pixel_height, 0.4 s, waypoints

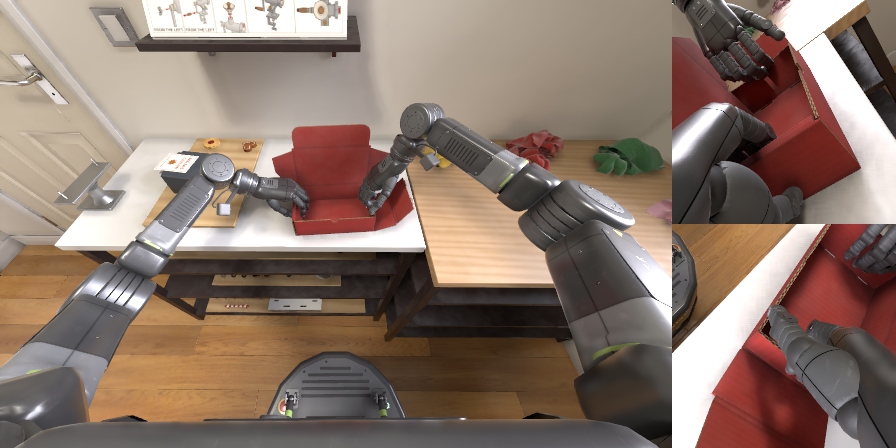R 144 478 430, 31 95 -4, -95 31 -10, 0, tips 64 95 79, 23 80 105, 5 85 112, -13 78 105, -31 68 91. L -112 511 417, 32 95 2, -94 32 -9, 12, tips 15 -37 122, 21 -63 125, 4 -64 125, -12 -66 121, -28 -66 109. Base. Camera 537, 0 80 60, 100 0 0

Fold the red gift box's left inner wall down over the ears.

R388204050498501496500t500500500i500502501m500501500r498503503l500500500 L295213024500499499488t502481493i499513496m501507498r500504499l501504499 B500500500
